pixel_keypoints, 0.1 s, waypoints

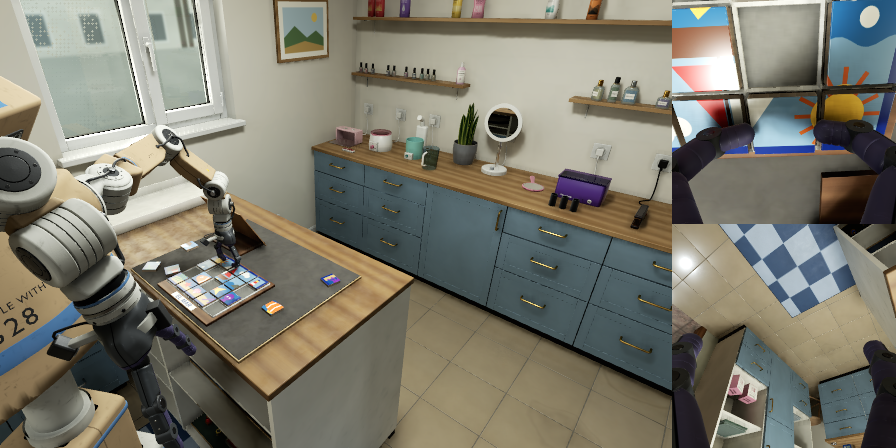R -196 210 512, 29 82 50, -20 -46 86, 126, tips 0 -74 146, 0 74 147. L -381 142 1438, 0 88 48, -74 -32 59, 43, tips 0 30 131, 0 -29 131. Base. Camera 1675, 0 -88 -47

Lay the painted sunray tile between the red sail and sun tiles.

R295647500337824500352682500i500500500 L388514500387552502399564497t500504500i500495501 B500500500
